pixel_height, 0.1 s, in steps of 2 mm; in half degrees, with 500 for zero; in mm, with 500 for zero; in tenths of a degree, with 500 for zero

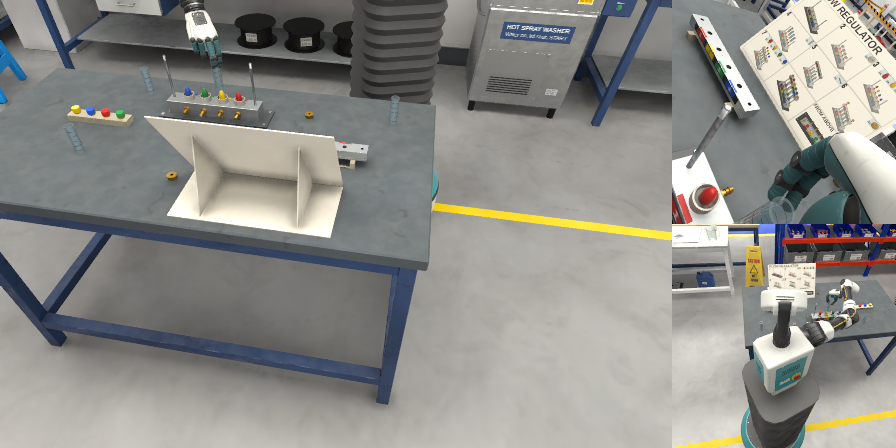R -353 628 1289, 4 100 -4, 42 -5 -91, 18, tips 15 31 124, 24 64 125, 6 64 125, -10 43 56, -22 42 51. Base. Camera 1663, 1 71 70, 100 -1 0

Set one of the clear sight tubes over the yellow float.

R214061517500500500485t501512497i499493498m500495498r500499500l500500500 B500500500
